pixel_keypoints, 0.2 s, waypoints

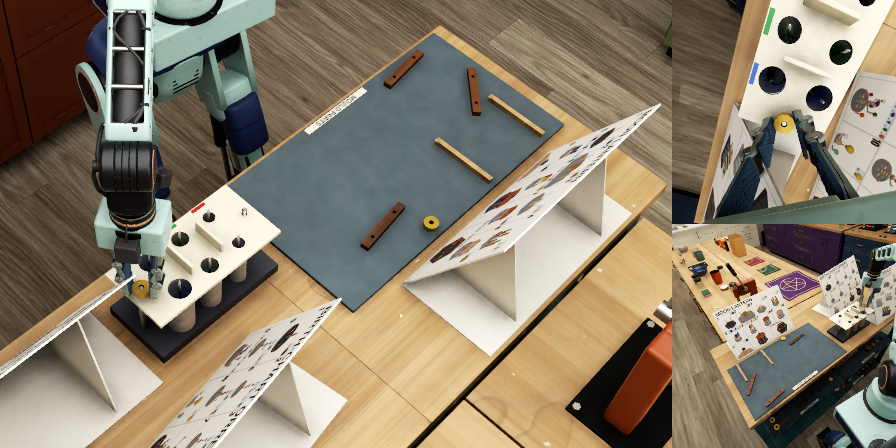R -293 89 1631, -8 58 81, 99 15 -1, 28. Base. Camera 1539, 9 -58 -81

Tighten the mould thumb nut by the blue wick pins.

R300519501293584501318590501 B500500500
